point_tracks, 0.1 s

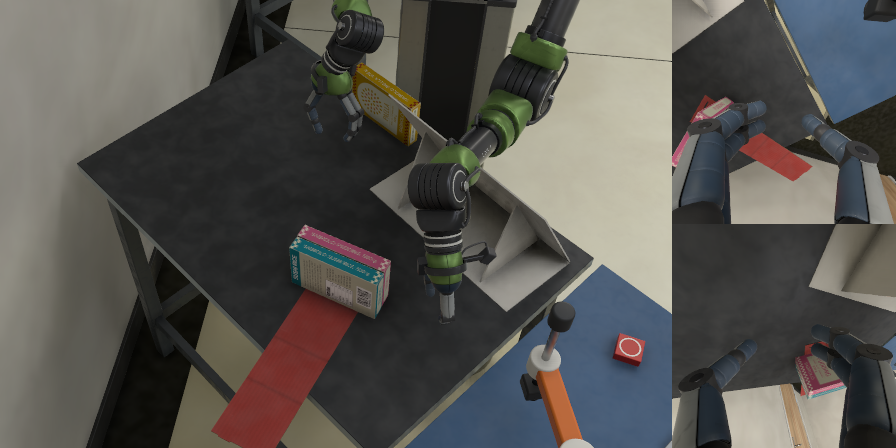R -4 -201 1810, 5 86 50, 87 21 -44, 60, tips 0 -39 145, 12 37 146, -12 38 146. L 177 134 1436, 5 61 79, 12 78 -61, 39, tips 0 29 146, 12 -28 147, -12 -28 146. Base. Camera 1439, 0 -62 -78
0: (330.2, 76.1, 1.749)
1: (317.1, 126.4, 1.827)
2: (349.4, 132.3, 1.792)
3: (0.000, -0.039, 0.145)
4: (0.012, 0.037, 0.146)
5: (-0.012, 0.038, 0.146)
10: (443.0, 261.1, 1.341)
11: (442.8, 316.6, 1.418)
12: (436.0, 287.3, 1.454)
13: (0.000, 0.029, 0.146)
14: (0.012, -0.028, 0.147)
15: (-0.012, -0.028, 0.146)
base: (0.000, 0.000, 0.000)

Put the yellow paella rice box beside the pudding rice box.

0: (335.2, 58.8, 1.793)
1: (322.0, 104.0, 1.884)
2: (344.6, 117.0, 1.832)
4: (0.012, 0.038, 0.146)
10: (442.7, 261.3, 1.341)
11: (442.6, 316.8, 1.418)
12: (435.8, 287.5, 1.454)
